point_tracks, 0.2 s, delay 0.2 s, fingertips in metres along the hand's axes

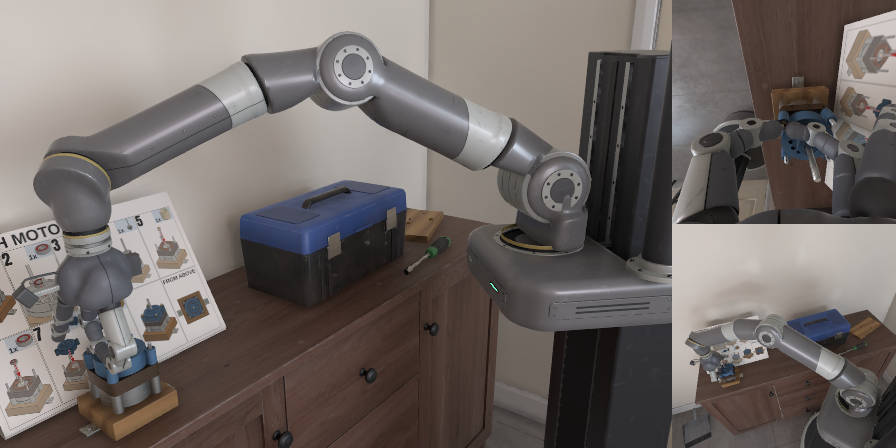R -329 201 840, 4 95 31, -68 -21 71, 4, tips 0 -15 159, 30 123 159, 0 12 160, -30 119 162. Base. Camera 555, -3 -95 -31
0: (95.2, 285.4, 0.803)
1: (112.1, 364.1, 0.832)
2: (105.6, 358.0, 0.848)
3 thumb: (0.000, -0.015, 0.159)
4 index: (0.030, 0.123, 0.159)
5 middle: (0.000, 0.012, 0.160)
6 ring: (-0.030, 0.119, 0.162)
base: (0.000, 0.000, 0.000)

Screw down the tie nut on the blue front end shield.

0: (95.3, 286.2, 0.803)
1: (112.4, 365.5, 0.830)
2: (105.4, 358.2, 0.850)
3 thumb: (0.000, -0.016, 0.158)
4 index: (0.030, 0.124, 0.158)
5 middle: (0.000, 0.014, 0.160)
6 ring: (-0.030, 0.123, 0.159)
